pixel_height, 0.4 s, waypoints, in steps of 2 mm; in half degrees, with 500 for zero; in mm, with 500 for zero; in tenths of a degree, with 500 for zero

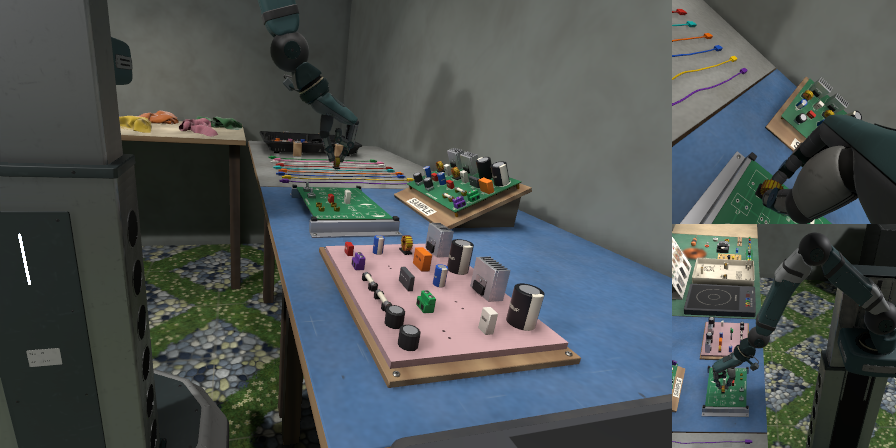R 14 139 871, 1 100 2, 98 -2 21, 1, tips 15 35 124, 16 56 125, 6 45 63. Base. Camera 1044, 3 33 94, 100 -8 0

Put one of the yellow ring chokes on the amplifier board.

R336155452500500500499t500509497i501491497m500500500 B505500500
